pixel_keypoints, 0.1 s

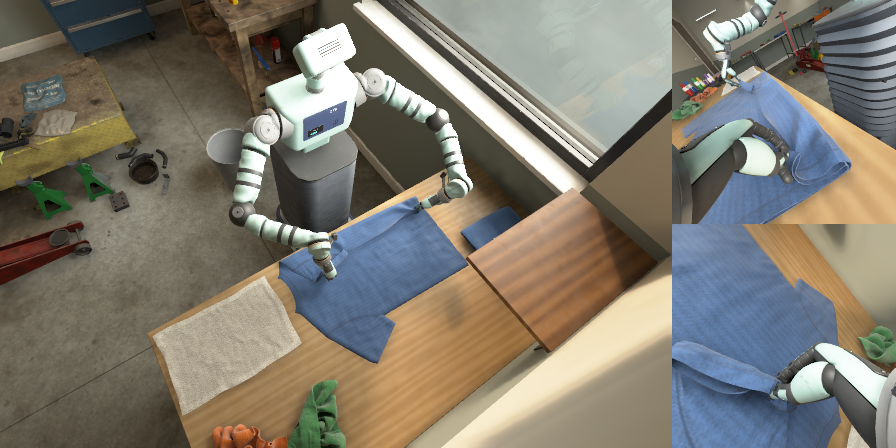R -34 185 1371, -19 23 95, 50 86 -11, 0, tips 13 33 106, 18 44 106, 4 44 105. L 364 -73 1540, -19 23 95, 85 -45 28, 0, tips 15 -53 97, 16 -61 104, 5 -26 98. Base. Camera 1342, 3 -48 -88

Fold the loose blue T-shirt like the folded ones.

R498572510490573509493580510t507545468i496469481m501485491 L597470505586475506580480504t504481484i501524492m500501499 B500500500
